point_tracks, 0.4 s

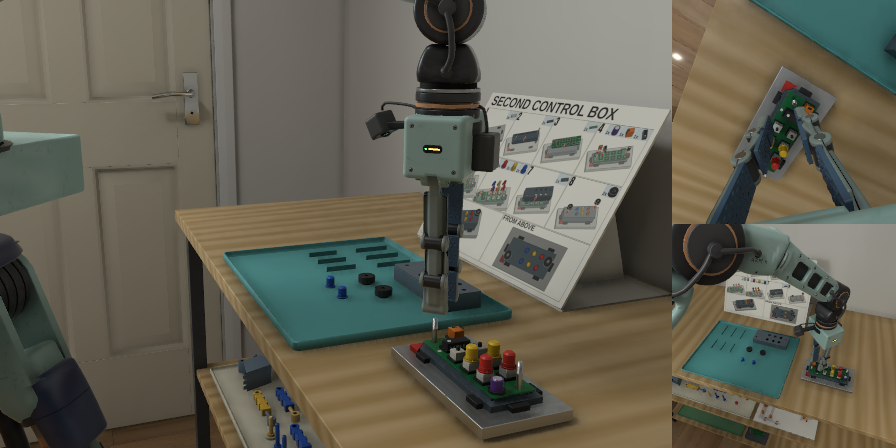R 111 67 738, 0 97 24, 41 -22 88, 30. Base. Camera 338, 0 -97 -24
0: (444.1, 173.9, 0.709)
1: (433.3, 293.5, 0.716)
2: (446.4, 279.5, 0.760)
base: (0.000, 0.000, 0.000)

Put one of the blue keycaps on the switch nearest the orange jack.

0: (394.7, 158.1, 0.800)
1: (384.9, 264.3, 0.807)
2: (399.0, 253.3, 0.851)
